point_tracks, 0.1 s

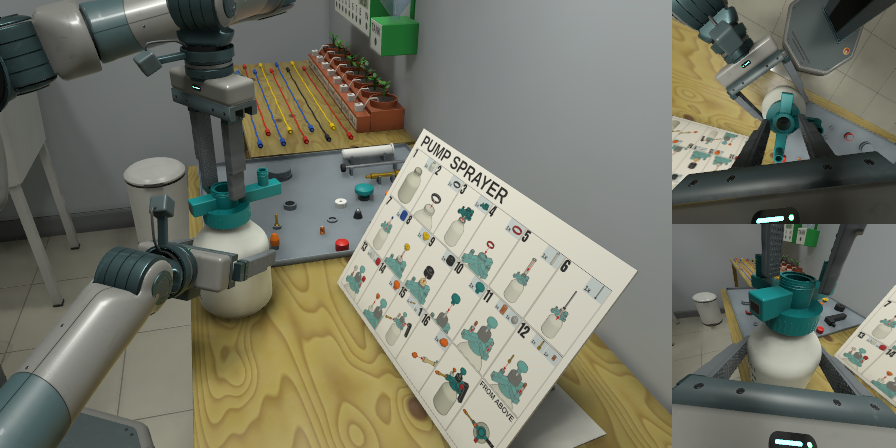R -166 44 904, 27 -9 96, 96 15 -25, 117. L -169 -59 839, 0 86 51, -75 -34 57, 53. Base. Camera 593, 0 -86 -51
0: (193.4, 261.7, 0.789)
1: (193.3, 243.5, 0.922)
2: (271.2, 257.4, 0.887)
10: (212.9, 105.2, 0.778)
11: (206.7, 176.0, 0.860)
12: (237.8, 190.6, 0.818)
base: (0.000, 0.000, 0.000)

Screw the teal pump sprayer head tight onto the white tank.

0: (193.7, 261.9, 0.790)
1: (196.2, 244.3, 0.921)
2: (268.4, 257.3, 0.889)
10: (213.0, 105.4, 0.778)
11: (188.6, 178.9, 0.852)
12: (256.4, 187.9, 0.826)
